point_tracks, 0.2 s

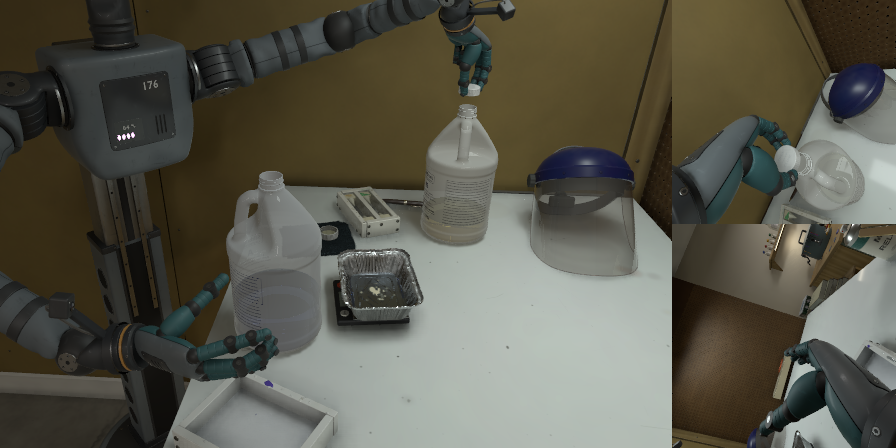R -119 107 707, 80 -53 28, 57 52 -64, 96, tips 15 -13 123, 21 106 124, 4 106 125, -13 107 122, -28 104 102. L 276 -281 1150, -2 86 50, -63 38 -68, 35, tips 15 -22 124, 24 -71 125, 6 -73 125, -10 -43 56, -22 -42 51. Camera 643, 1 -88 -48
0: (155.2, 365.2, 0.674)
1: (220.0, 280.7, 0.744)
2: (262.4, 338.0, 0.670)
3: (0.015, -0.013, 0.123)
4: (0.021, 0.106, 0.124)
5: (0.004, 0.106, 0.125)
6: (-0.013, 0.107, 0.122)
7: (-0.028, 0.104, 0.102)
10: (478.3, 24.6, 1.090)
11: (463.2, 88.6, 1.132)
12: (475.8, 82.8, 1.169)
13: (0.015, -0.022, 0.124)
14: (0.024, -0.071, 0.125)
15: (0.006, -0.073, 0.125)
16: (-0.010, -0.043, 0.056)
17: (-0.022, -0.042, 0.051)

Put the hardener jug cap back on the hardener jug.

0: (155.2, 365.4, 0.673)
1: (220.0, 280.9, 0.743)
2: (262.4, 338.2, 0.670)
3: (0.015, -0.012, 0.123)
4: (0.021, 0.105, 0.124)
6: (-0.013, 0.106, 0.122)
10: (477.3, 33.5, 1.098)
11: (464.1, 95.9, 1.145)
12: (473.3, 91.6, 1.172)
13: (0.016, -0.042, 0.119)
14: (0.022, -0.062, 0.123)
15: (0.006, -0.063, 0.122)
17: (-0.021, -0.041, 0.051)
